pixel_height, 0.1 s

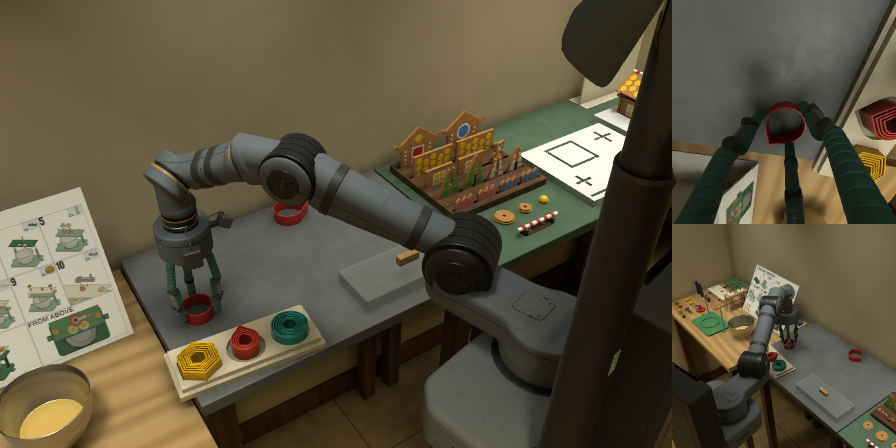R -291 917 953, 0 100 -1, 100 0 -10, 64. Base. Camera 944, -1 61 80, 100 2 0

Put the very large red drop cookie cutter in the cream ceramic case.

R196303028500500500494 B500500500
